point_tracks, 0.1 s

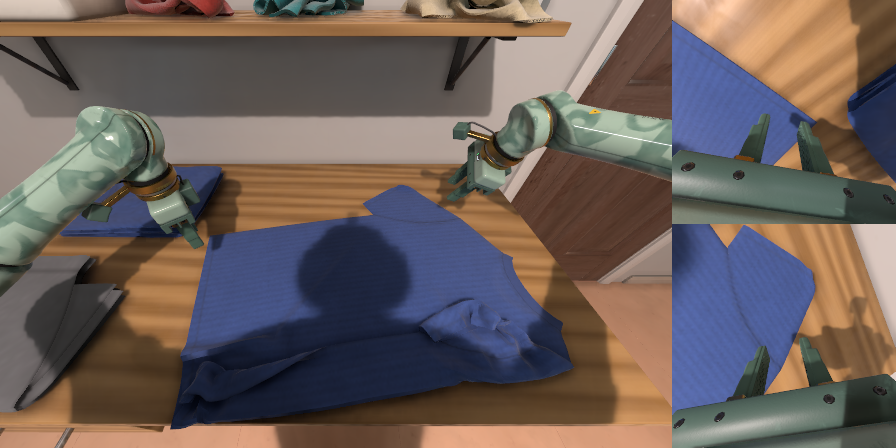R 280 -85 575, -21 37 90, 24 -88 41, 38. L -288 22 489, 2 66 75, -59 -60 54, 35. Base. Head 0 45. Camera 1204, 0 -71 -70
0: (493.7, 155.7, 0.467)
1: (452.5, 197.3, 0.563)
2: (453.5, 177.3, 0.588)
10: (158.6, 188.1, 0.399)
11: (188.5, 225.7, 0.504)
12: (195.9, 242.8, 0.474)
base: (0.000, 0.000, 0.000)
head: (-0.001, 0.782)

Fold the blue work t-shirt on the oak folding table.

0: (485.2, 156.7, 0.485)
1: (443.6, 195.2, 0.581)
2: (448.2, 177.2, 0.606)
10: (166.3, 187.2, 0.415)
11: (194.5, 223.9, 0.520)
12: (199.4, 241.2, 0.488)
